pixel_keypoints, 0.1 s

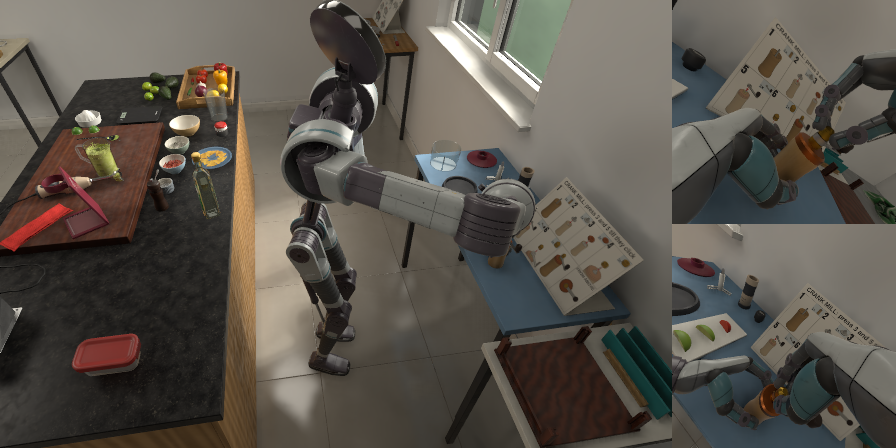R 617 30 1451, -2 73 69, 90 -29 33, 9, tips 21 39 153, 34 69 154, 9 68 155. L 615 102 1527, 25 83 -50, -97 17 -19, 44, tips 22 -24 153, 34 -88 155, 9 -89 154. Base. Camera 2036, 0 -73 -69

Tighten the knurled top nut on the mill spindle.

R681473500668511503673511497t501515496i498493498m499491496 L647499500655540501666536499t504464490i498517496m499517495 B500500500
